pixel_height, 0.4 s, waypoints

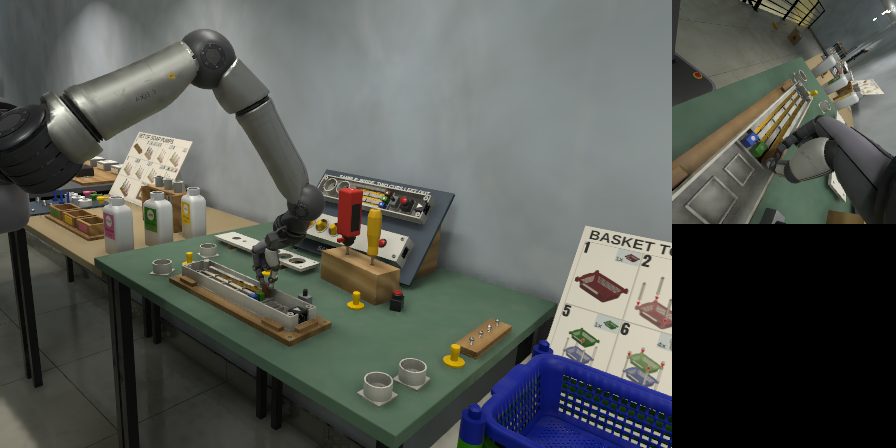R -120 376 926, 4 100 -2, -76 4 65, 4, tips 13 28 104, 13 53 105, 6 37 53, -8 36 47. Base. Camera 433, 1 26 97, 100 -5 0

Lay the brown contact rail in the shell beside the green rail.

R266288043505500506496t501513496i502487496m500499501r500500500 B500500500
